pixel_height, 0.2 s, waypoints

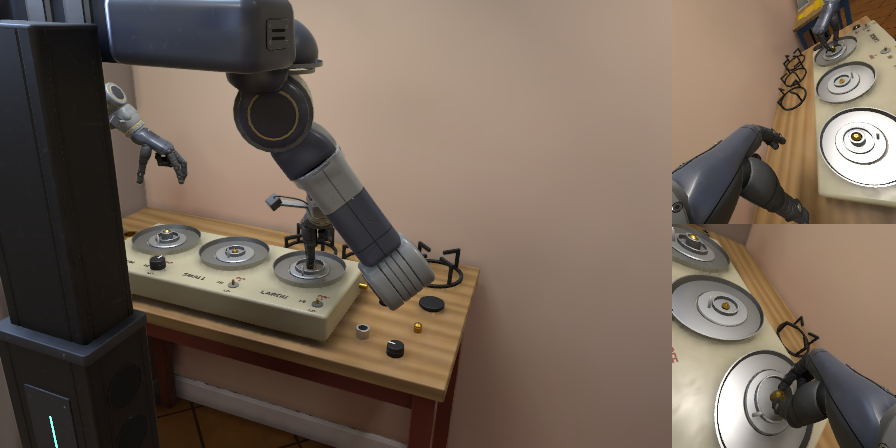R -43 527 1099, 0 100 -1, -15 1 99, 3, tips 15 34 124, 16 60 126, 6 44 64, -10 41 57, -22 41 51. L -460 430 1365, 0 100 0, -99 0 -15, 93, tips 15 7 124, 24 -101 125, 6 -101 126, -10 -40 66, -21 -39 59. Base. Camera 637, 1 37 93, 100 -3 0

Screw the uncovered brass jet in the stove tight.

R310257110500550500497t503518494i504480492m500500499r499501500l500500500 L160178206500500500500t500500500i500500500m500500500r500500500l500500499
